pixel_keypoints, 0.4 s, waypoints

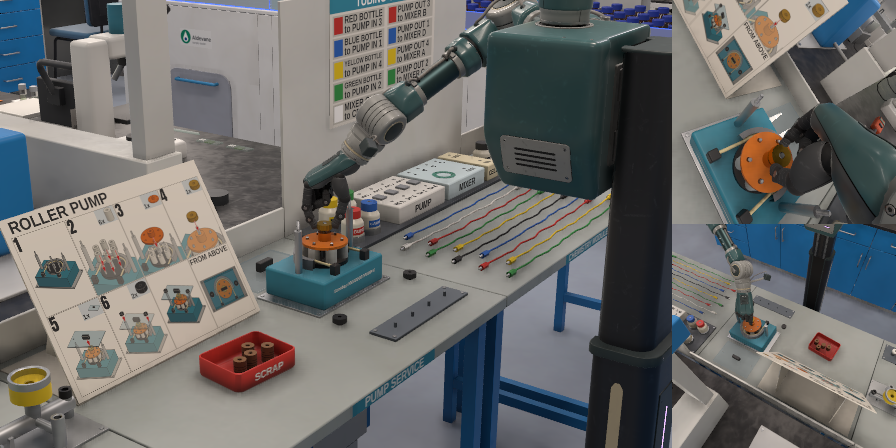R -21 -3 1899, 1 94 33, -100 -2 7, 13, tips 14 28 123, 15 66 125, 7 45 63, -10 43 56, -22 41 51. Base. Camera 768, 0 -94 -33

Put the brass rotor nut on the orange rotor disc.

R488405500493499498485495504t502515495i503482495m500500500r500500500l500500500 B500500500
